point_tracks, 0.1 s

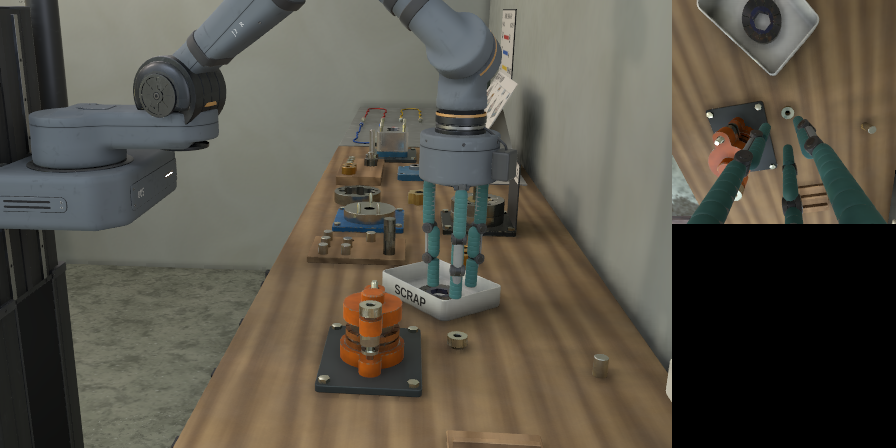R 156 74 984, 0 96 27, 89 -12 44, 42. Base. Camera 1295, 0 -96 -28
0: (456.5, 191.0, 0.951)
1: (433.0, 282.6, 0.970)
2: (471.3, 275.3, 0.998)
base: (0.000, 0.000, 0.000)

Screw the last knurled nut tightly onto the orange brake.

0: (460.1, 207.2, 0.963)
1: (443.6, 299.9, 0.974)
2: (469.7, 287.2, 1.018)
